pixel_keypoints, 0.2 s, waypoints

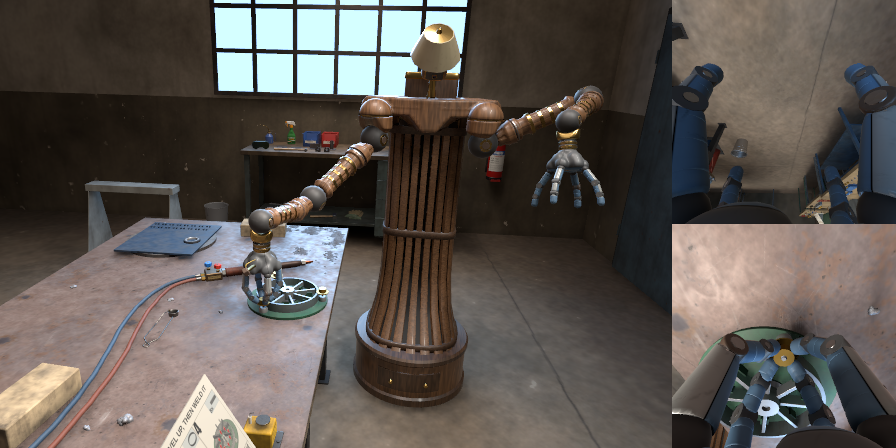R -255 259 1638, -2 95 31, -42 -29 86, 24, tips 0 -21 178, 23 2 179, -2 23 179, -23 -2 179. L 806 -79 1633, -4 100 -2, 72 4 69, 195, tips 0 110 179, 110 0 179, 0 -110 179, -110 0 179. Base. Camera 1571, 3 -95 -31

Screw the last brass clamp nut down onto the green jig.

R426561500430613496424603504t500490500i507498499m502508499r492502499 L728414500739468500715462500 B500500500
